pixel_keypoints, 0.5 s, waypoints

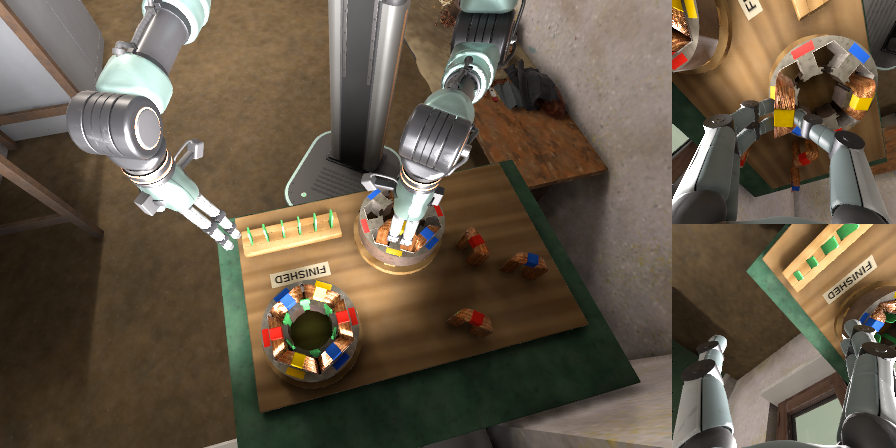R -243 -5 604, 0 45 89, 91 38 -19, 126, tips 0 -75 146, 12 74 147, -12 74 147. L 120 3 651, -1 47 88, 28 -84 46, 16, tips 0 17 145, 12 -16 147, -12 -16 146. Base. Camera 756, 0 -45 -89

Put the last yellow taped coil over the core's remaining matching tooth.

R327436500323471500394519500i500500500m500500500 L580448503567494497565509507t500490496i500508497m500508497 B500500500
